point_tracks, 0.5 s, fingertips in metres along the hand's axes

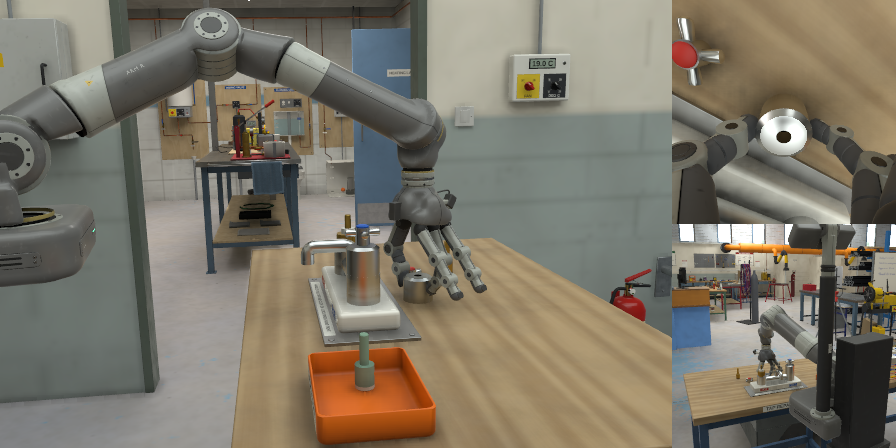R 152 103 1095, 3 98 18, 61 13 -78, 48, tips 0 -37 176, 30 118 162, 0 34 178, -30 119 162. Camera 349, -3 -98 -19
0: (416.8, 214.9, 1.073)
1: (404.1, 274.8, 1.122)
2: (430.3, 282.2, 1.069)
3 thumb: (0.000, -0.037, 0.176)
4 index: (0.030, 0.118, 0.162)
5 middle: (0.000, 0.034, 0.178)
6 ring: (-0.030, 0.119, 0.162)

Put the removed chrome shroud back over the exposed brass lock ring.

0: (416.1, 195.6, 1.067)
1: (405.8, 257.4, 1.109)
2: (426.8, 262.3, 1.069)
3 thumb: (0.000, -0.021, 0.172)
4 index: (0.030, 0.103, 0.172)
5 middle: (0.000, 0.010, 0.171)
6 ring: (-0.030, 0.104, 0.172)
